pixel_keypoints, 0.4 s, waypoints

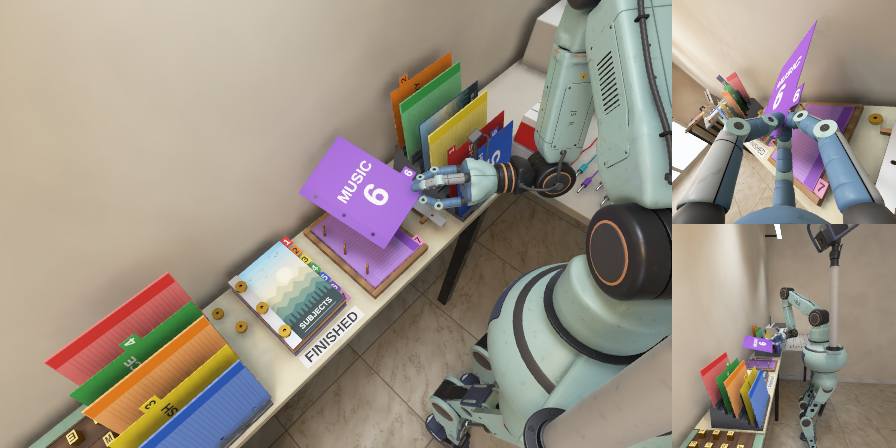R 164 -72 801, -99 10 13, 15 15 98, 0, tips 0 -7 145, 5 3 146, -5 3 145. Base. Camera 803, -6 -57 -82

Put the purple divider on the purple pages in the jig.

R636512562578500555578520595t500530478i465479462m535480464 B500500500
